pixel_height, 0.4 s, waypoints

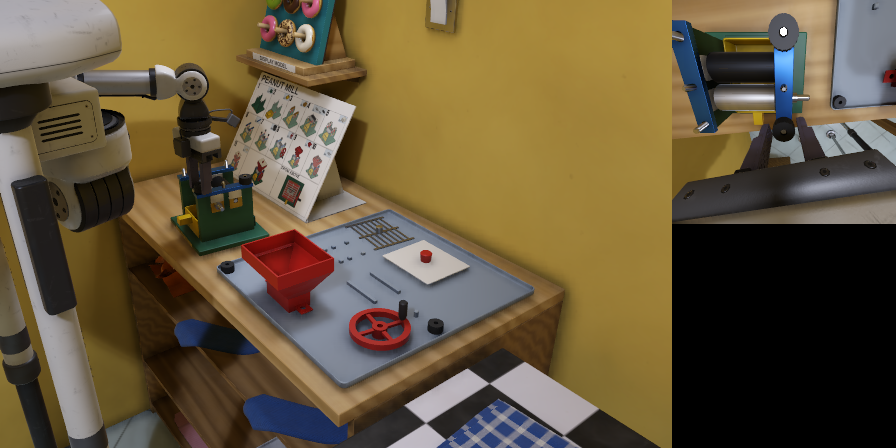R -289 544 1243, -1 100 0, 70 0 -72, 35. Base. Camera 693, 0 46 89, 100 -1 0

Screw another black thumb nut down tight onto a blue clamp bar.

R199184149500394500500 B500500500
